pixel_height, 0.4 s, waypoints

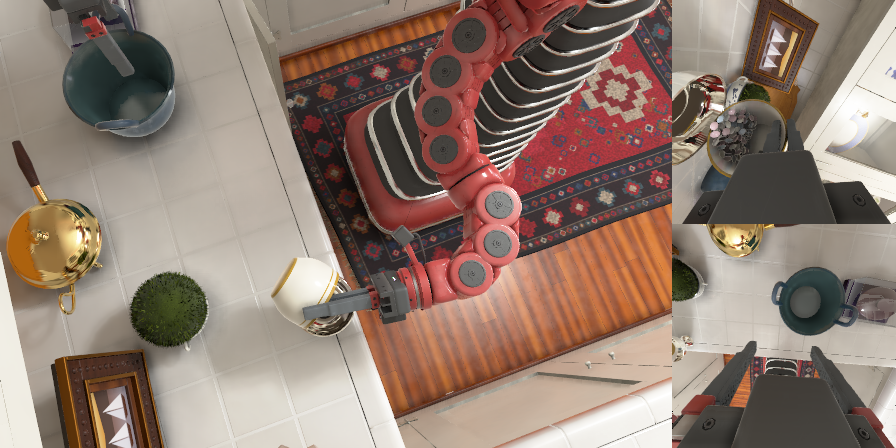R -293 648 416, 0 100 0, -34 0 94, 80. L -29 784 61, -98 0 -21, 10 -89 -45, 8. Camera 963, 1 97 24, 100 -1 0

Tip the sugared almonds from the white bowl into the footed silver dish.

R115038315500500500500 L321315175511500519492
